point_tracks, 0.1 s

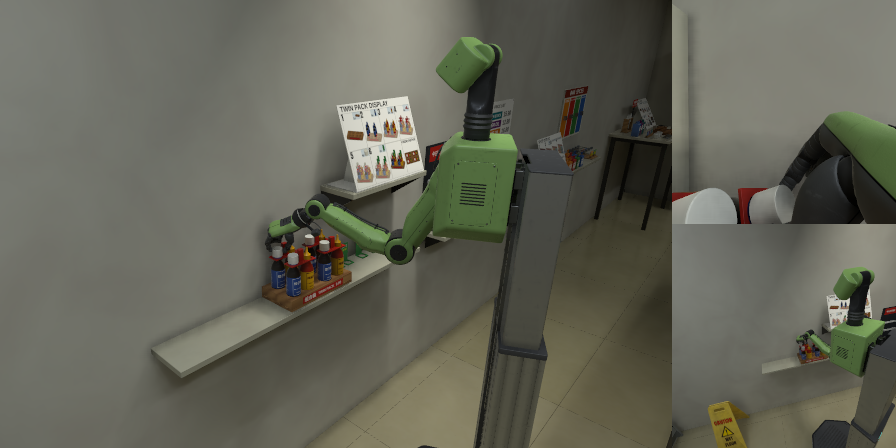R -195 84 1636, -19 71 68, -98 -9 -17, 18, tips 15 24 124, 15 69 125, 7 44 66, -11 42 58. Base. Camera 844, 2 -93 -36
0: (280.6, 222.7, 1.554)
1: (282.2, 248.8, 1.639)
2: (270.9, 247.8, 1.632)
3: (0.015, 0.024, 0.124)
4: (0.015, 0.069, 0.125)
5: (0.007, 0.044, 0.066)
6: (-0.011, 0.042, 0.058)
base: (0.000, 0.000, 0.000)

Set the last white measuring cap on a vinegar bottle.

0: (280.7, 223.0, 1.555)
1: (282.0, 249.1, 1.639)
2: (271.1, 248.2, 1.633)
